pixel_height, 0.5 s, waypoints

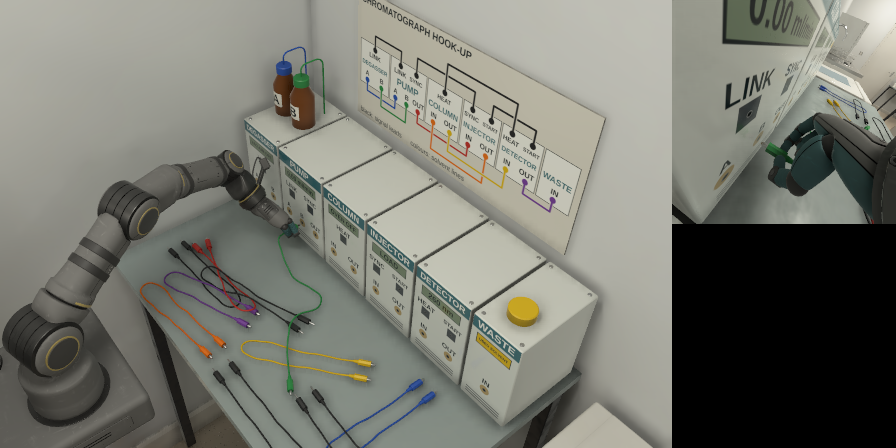R -120 1113 1161, 30 92 25, 64 0 -77, 2, tips 15 29 90, 15 48 92, 6 38 52. Base. Camera 1163, -1 68 73, 100 1 0

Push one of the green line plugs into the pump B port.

R292230052499499501498t501513494i503487491m500500500 B500500500
